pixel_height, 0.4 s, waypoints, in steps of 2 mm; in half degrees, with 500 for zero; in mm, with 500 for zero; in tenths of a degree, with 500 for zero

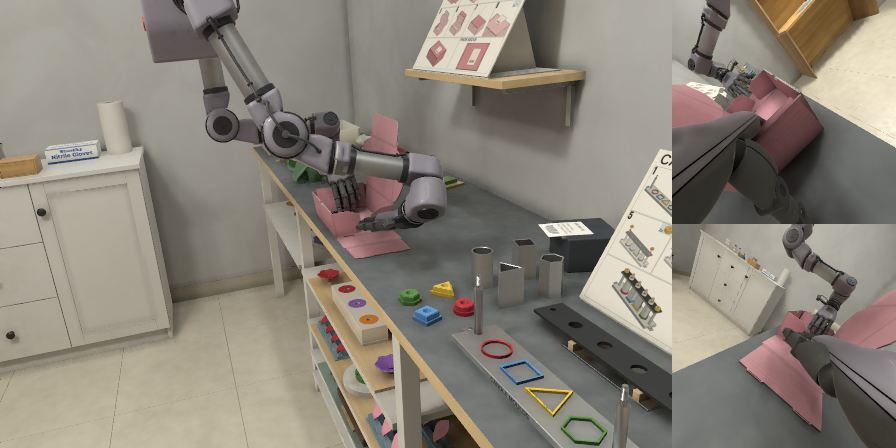R 72 514 1241, -17 97 20, -42 -25 87, 29, tips 56 104 74, 30 143 97, 5 153 102, -20 145 98, -44 120 89. L -29 502 1611, 11 99 0, -16 2 99, 96, tips 15 12 123, 26 -106 124, 5 -106 125, -16 -106 122, -39 -99 105. Base. Camera 1318, -3 33 94, 100 8 0

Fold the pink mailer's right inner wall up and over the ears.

R378247402500500500499i500500500m500500500r500500499l500502498 L339205405503499501500t500500500i500501500m500498501r500501500l499497499 B500500500
